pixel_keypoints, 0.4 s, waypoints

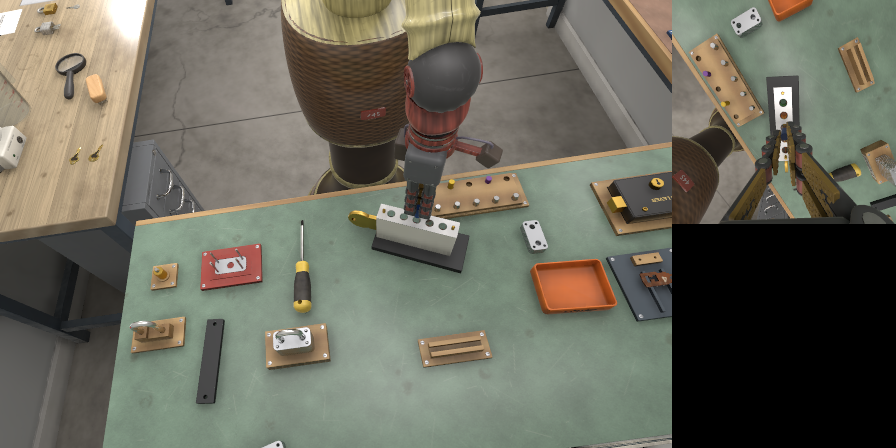R 144 -34 703, 9 49 87, -33 84 -43, 9. Base. Camera 753, -9 -49 -87

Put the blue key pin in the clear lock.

R589410512583466507580479513 B500500500
